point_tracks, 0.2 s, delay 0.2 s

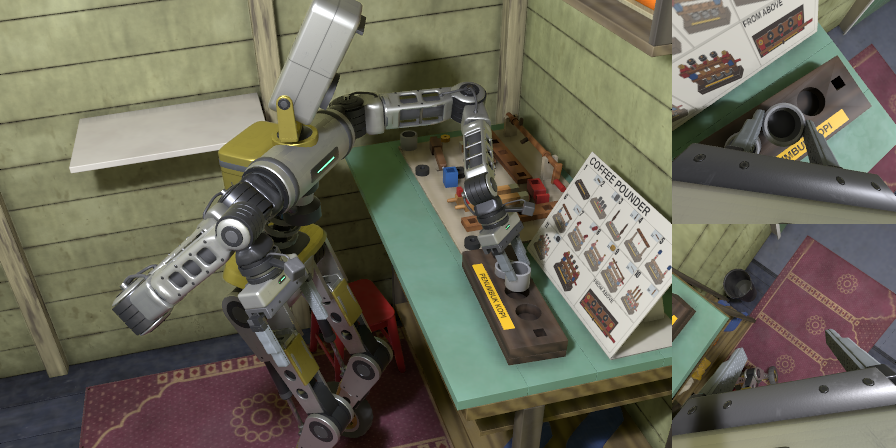R -56 179 1163, 43 84 33, -49 52 -70, 110. L 416 102 1649, 46 86 23, -61 49 -63, 55. Base. Camera 1162, -7 -82 -57
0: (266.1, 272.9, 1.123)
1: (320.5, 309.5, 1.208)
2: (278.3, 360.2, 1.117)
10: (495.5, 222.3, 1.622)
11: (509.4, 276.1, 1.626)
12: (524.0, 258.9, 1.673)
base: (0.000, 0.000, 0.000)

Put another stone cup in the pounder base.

0: (266.1, 272.7, 1.124)
1: (320.5, 309.5, 1.208)
2: (278.2, 360.0, 1.117)
10: (495.3, 226.9, 1.629)
11: (510.5, 279.2, 1.636)
12: (522.8, 264.2, 1.676)
